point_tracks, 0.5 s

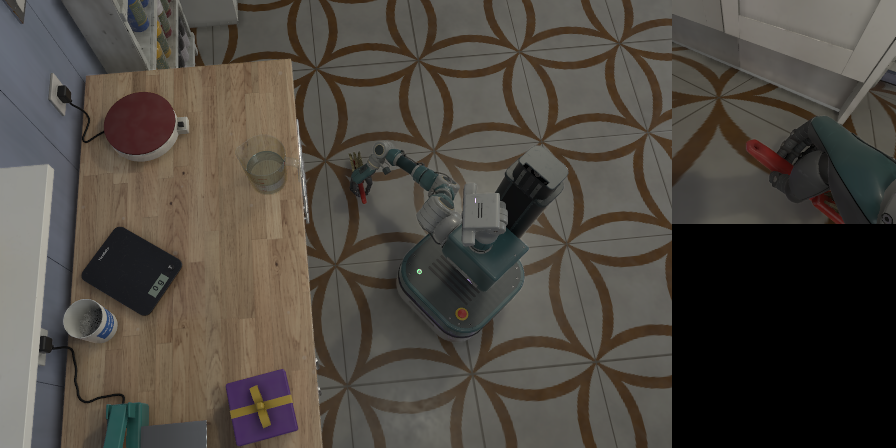R 111 -131 2493, 7 72 70, -97 21 -12, 16, tips 17 29 124, 20 61 125, 4 60 125, -13 58 122, -28 58 109. Camera 2388, -1 -35 -94
0: (359.9, 170.5, 2.410)
1: (365.0, 191.5, 2.496)
2: (356.9, 193.2, 2.491)
3: (0.017, 0.029, 0.124)
4: (0.020, 0.061, 0.125)
5: (0.004, 0.060, 0.125)
6: (-0.013, 0.058, 0.122)
7: (-0.028, 0.058, 0.109)

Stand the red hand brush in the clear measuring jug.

0: (353.3, 161.7, 2.385)
1: (355.5, 188.4, 2.442)
2: (350.4, 188.5, 2.441)
3: (0.014, 0.058, 0.113)
4: (0.020, 0.045, 0.119)
5: (0.004, 0.052, 0.121)
6: (-0.012, 0.053, 0.120)
7: (-0.027, 0.057, 0.109)
